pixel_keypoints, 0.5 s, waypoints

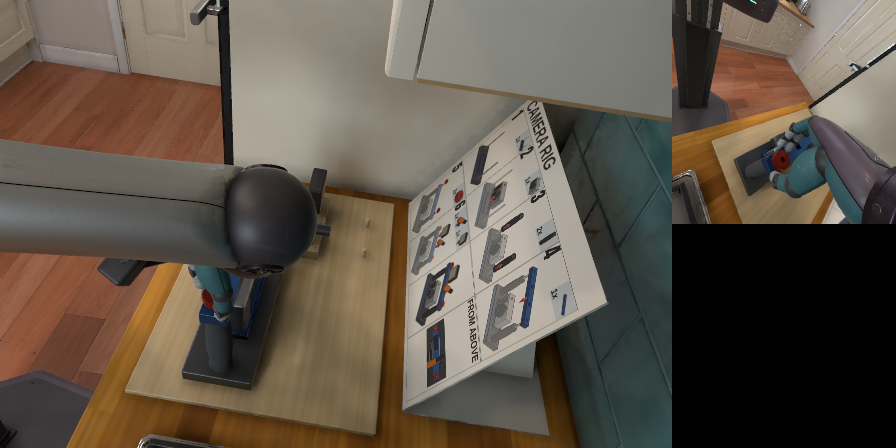R -136 77 598, -10 73 68, -44 -65 62, 37, tips 15 21 124, 24 73 125, 6 73 126, -10 40 66, -22 39 60. Camera 643, 10 -73 -68

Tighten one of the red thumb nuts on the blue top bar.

R372483502385625507372580496t500504500i500495500m500494500r500500500l500500500
